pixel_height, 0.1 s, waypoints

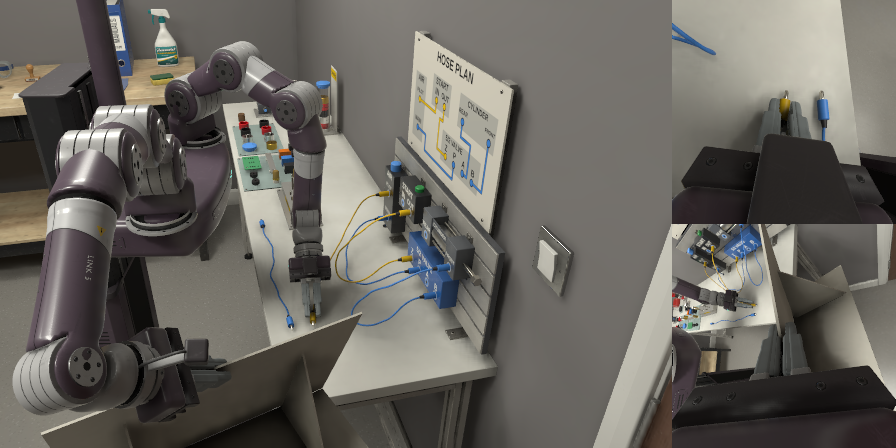R -155 538 529, 47 62 62, 38 49 -78, 7. L -53 827 1005, 8 68 -73, -99 1 -10, 13. Base. Camera 847, 0 51 86, 100 0 0

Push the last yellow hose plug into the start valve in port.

R214372309500499500493 L311285090500500500487 B501499500
